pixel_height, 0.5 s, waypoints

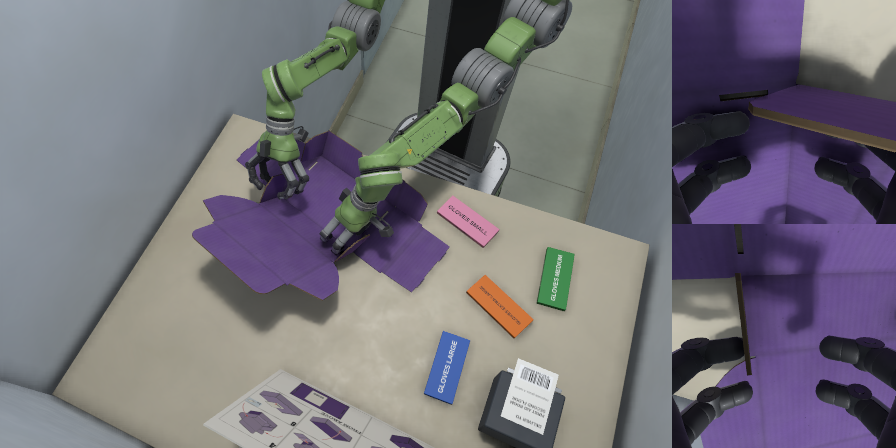R -212 999 608, -18 82 -54, 81 -18 -55, 50, tips 19 -33 131, 18 32 131, -18 31 130, -18 -32 131. L -62 1066 524, -34 94 -8, -63 -30 -72, 48, tips 19 32 130, 18 -32 131, -18 -33 130, -18 32 131. Base. Camera 1080, -6 88 46, 100 7 0

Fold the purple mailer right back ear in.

R284217054523507498498t500502499i500500500m500500500r500500500 L342236009501500500508t499500501i500491504m500500500r500501500 B500500500
